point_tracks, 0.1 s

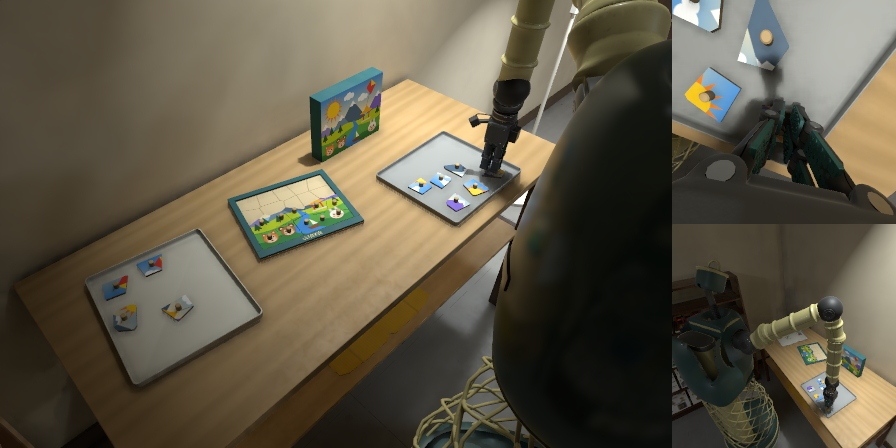R 439 -171 1364, 0 72 70, 56 -58 59, 11. Base. Camera 859, 0 -72 -69
0: (500.1, 125.9, 1.281)
1: (488.1, 165.1, 1.355)
2: (492.2, 159.7, 1.373)
base: (0.000, 0.000, 0.000)

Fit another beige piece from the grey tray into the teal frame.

0: (500.2, 124.9, 1.279)
1: (488.9, 163.2, 1.357)
2: (491.5, 159.7, 1.369)
